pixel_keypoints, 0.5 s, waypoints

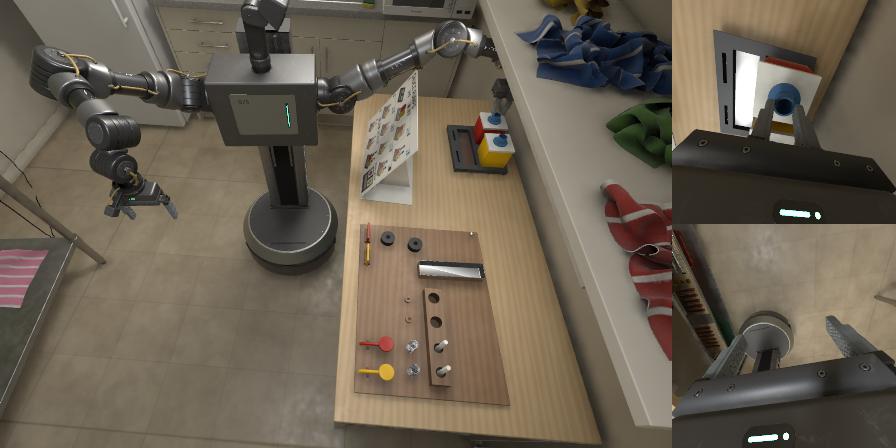R -532 -28 954, -2 55 84, -100 2 -4, 110. L 618 -427 1243, -2 55 84, 100 6 -2, 26. Base. Camera 949, 2 -55 -84

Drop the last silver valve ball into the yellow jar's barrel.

R297445500 L678284471671330473655327474 B500500500
